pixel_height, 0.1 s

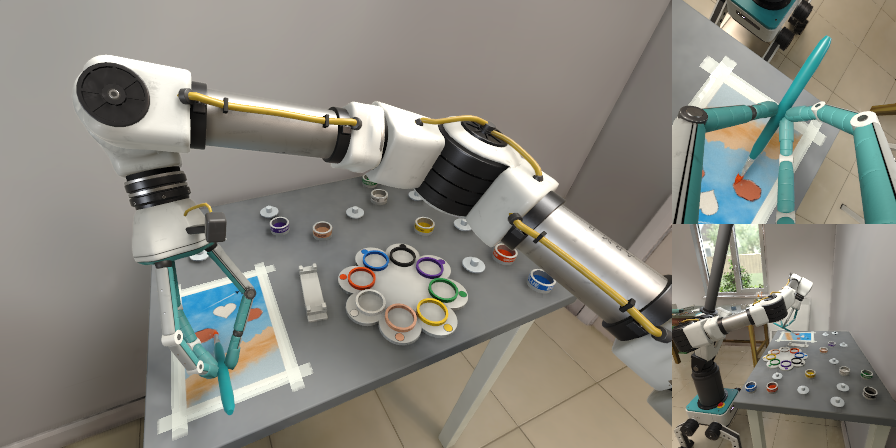R -140 377 201, 23 87 -44, -88 -1 -48, 6, tips 0 -13 198, 4 6 197, -5 6 197. Base. Camera 441, 1 62 79, 100 -1 0

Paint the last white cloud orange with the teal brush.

R220351070500500500494t500515495i489490494m513490494 B500500500
